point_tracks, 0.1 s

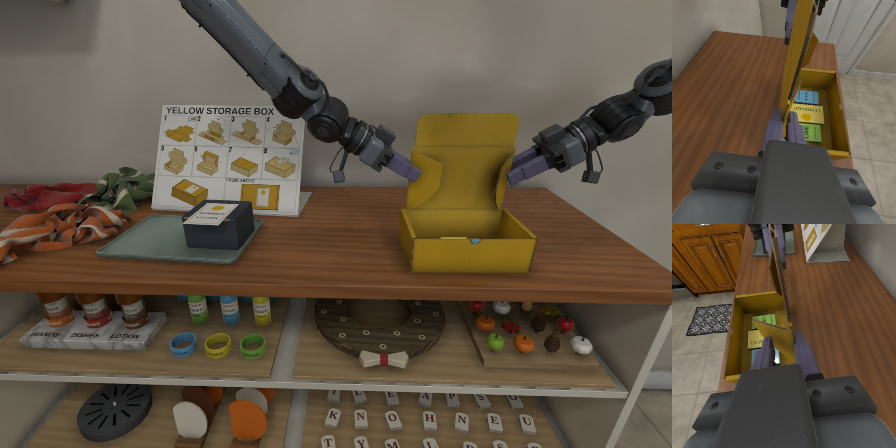R 362 -106 755, -84 46 29, 2 -50 86, 30. L 162 -109 768, 85 46 25, -2 51 -86, 10. Base. Camera 383, -1 -91 -41
0: (568.6, 141.9, 0.720)
1: (514.1, 176.8, 0.734)
2: (504.7, 167.6, 0.777)
10: (364.6, 142.1, 0.738)
11: (413.0, 174.2, 0.755)
12: (410.7, 168.6, 0.781)
base: (0.000, 0.000, 0.000)

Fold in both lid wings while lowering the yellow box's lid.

0: (567.2, 142.0, 0.720)
1: (512.6, 176.9, 0.733)
2: (503.3, 167.7, 0.776)
10: (365.9, 142.3, 0.739)
11: (413.7, 173.4, 0.761)
12: (412.2, 169.6, 0.778)
